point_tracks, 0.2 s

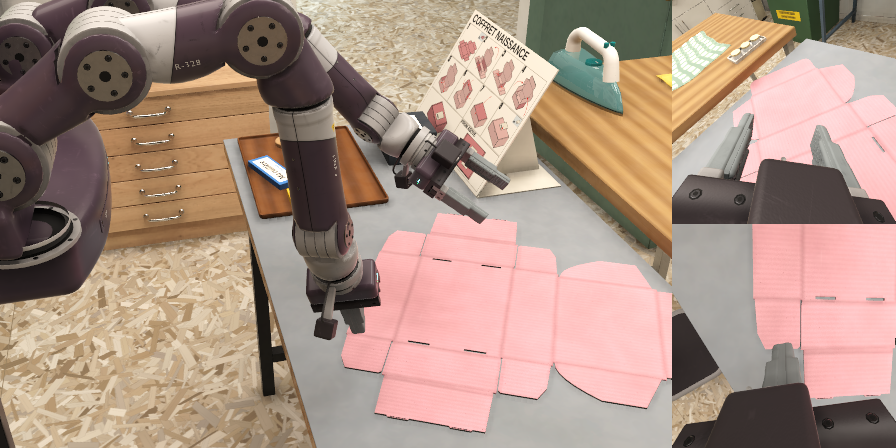R 31 143 1192, 21 60 77, 98 -12 -18, 0. L 245 -42 1295, 82 57 -7, -55 74 -39, 64. Base. Camera 1632, -2 -86 -52
0: (339.2, 275.6, 1.099)
1: (349.6, 321.1, 1.193)
2: (362.9, 319.7, 1.190)
10: (426.6, 154.1, 1.303)
11: (475.9, 216.2, 1.279)
12: (501.1, 177.8, 1.311)
base: (0.000, 0.000, 0.000)

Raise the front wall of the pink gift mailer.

0: (330.0, 285.5, 1.110)
1: (334.3, 331.7, 1.203)
2: (347.6, 329.6, 1.203)
10: (419.3, 171.4, 1.321)
11: (458.3, 239.4, 1.303)
12: (491.5, 202.0, 1.318)
